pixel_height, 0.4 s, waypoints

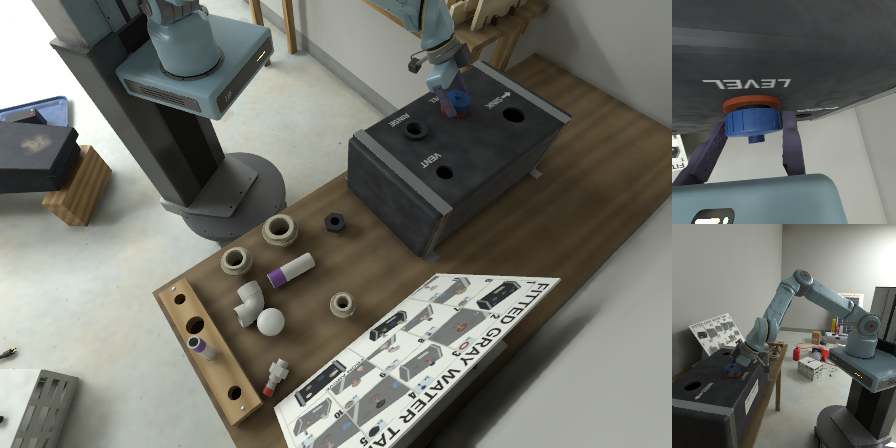R 276 533 661, 54 78 -30, 49 0 87, 65. Camera 729, 0 86 51, 100 1 0

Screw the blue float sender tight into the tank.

R457090195516474541500
